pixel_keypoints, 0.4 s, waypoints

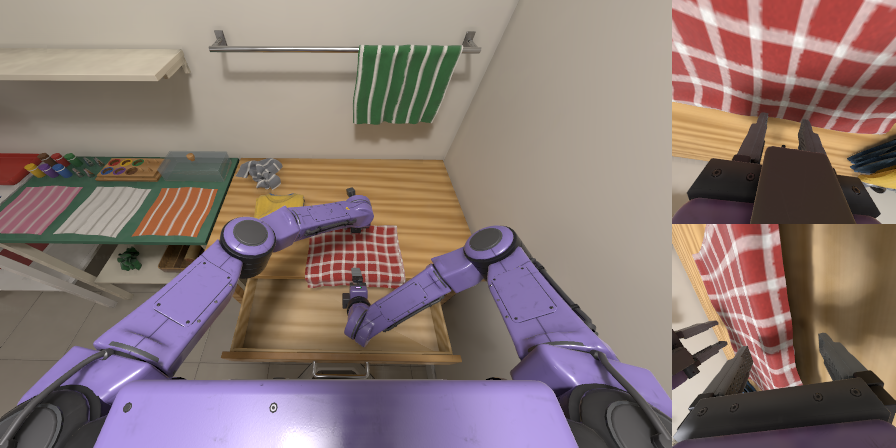R 65 204 776, 0 -23 97, 0 97 23, 93. L 65 6 866, 1 20 98, -100 0 1, 45. Base. Head 0 54. Camera 1547, 0 -58 -81

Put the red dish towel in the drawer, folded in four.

R522602531519552527518597526 L519496524508506521525506521 B500500500 E501500
